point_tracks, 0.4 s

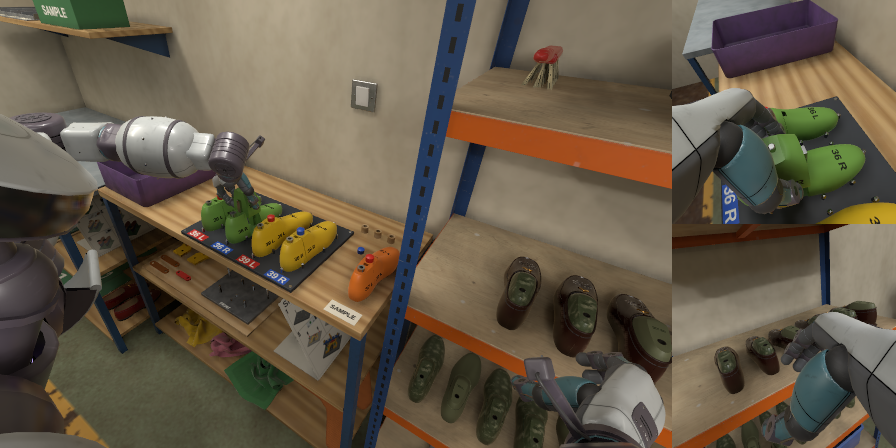R 308 211 476, -1 19 98, 97 -23 5, 80, tips 21 8 153, 30 108 155, 6 108 154. L -277 -67 1045, 28 63 73, 83 22 -51, 54, tips 23 -21 153, 30 -95 155, 6 -95 154. Base. Camera 1514, 4 -82 -57
0: (630.2, 402.2, 0.359)
1: (522.8, 383.7, 0.474)
2: (589.9, 365.8, 0.479)
3: (0.021, 0.008, 0.153)
4: (0.030, 0.108, 0.155)
5: (0.006, 0.108, 0.154)
10: (223.9, 172.3, 0.958)
11: (252.8, 203.5, 1.026)
12: (236.0, 199.0, 1.064)
13: (0.023, -0.021, 0.153)
14: (0.030, -0.095, 0.155)
15: (0.006, -0.095, 0.154)
base: (0.000, 0.000, 0.000)

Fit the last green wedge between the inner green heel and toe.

0: (630.3, 402.3, 0.359)
1: (522.8, 383.8, 0.474)
2: (590.0, 365.9, 0.479)
3: (0.022, 0.008, 0.153)
10: (225.0, 179.1, 0.970)
11: (251.9, 209.0, 1.042)
12: (238.5, 205.2, 1.072)
13: (0.029, -0.076, 0.132)
14: (0.030, -0.058, 0.144)
15: (0.007, -0.075, 0.148)
